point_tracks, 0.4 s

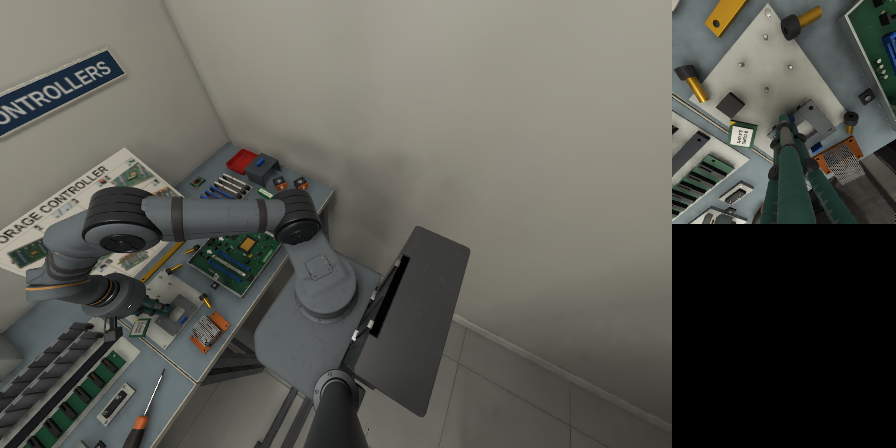R -536 262 690, 1 51 86, 48 -75 45, 5. Base. Camera 752, 0 -51 -86
0: (130.5, 299.6, 0.587)
1: (157.8, 311.9, 0.685)
2: (164.5, 304.4, 0.696)
base: (0.000, 0.000, 0.000)

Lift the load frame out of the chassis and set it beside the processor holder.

0: (130.8, 299.7, 0.588)
1: (156.0, 314.2, 0.682)
2: (166.7, 302.3, 0.700)
